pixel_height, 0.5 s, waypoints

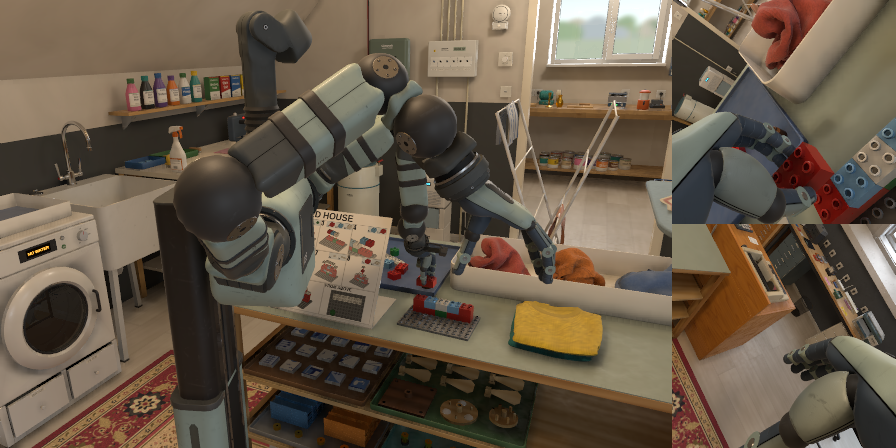R 196 260 598, 0 100 0, 99 0 -12, 81, tips 13 -10 103, 18 89 104, 3 90 105, -11 90 102. L 235 601 1328, 1 100 0, -45 0 -89, 26, tips 13 -19 104, 20 -58 105, 5 -58 105, -8 -35 47. Base. Camera 701, -1 31 95, 100 2 0

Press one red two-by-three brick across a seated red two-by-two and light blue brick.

R499267441500500500500 L423286077499502500485t501482495i499510498m500509497r500500500 B500500500
